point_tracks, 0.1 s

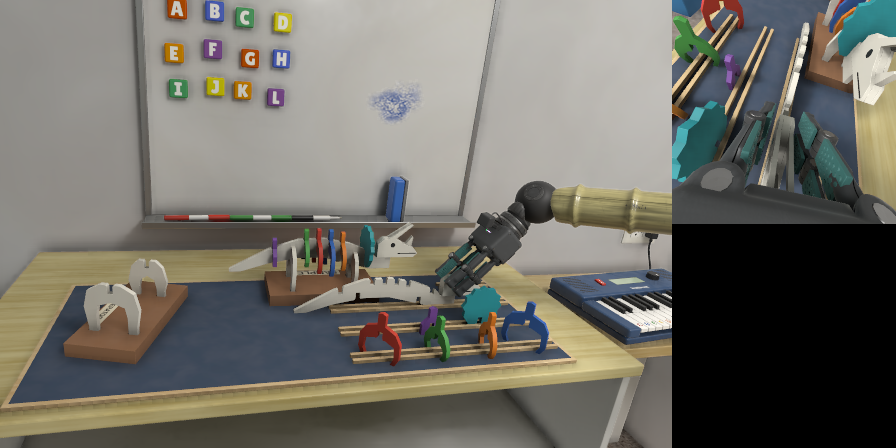R 243 113 1001, -73 68 8, -23 -35 91, 33. Base. Camera 485, 8 -94 -33
0: (495.6, 238.1, 0.992)
1: (458.0, 283.3, 0.977)
2: (446.5, 271.9, 1.025)
base: (0.000, 0.000, 0.000)

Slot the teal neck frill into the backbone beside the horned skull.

0: (495.9, 236.9, 0.991)
1: (458.3, 282.2, 0.976)
2: (446.8, 270.8, 1.024)
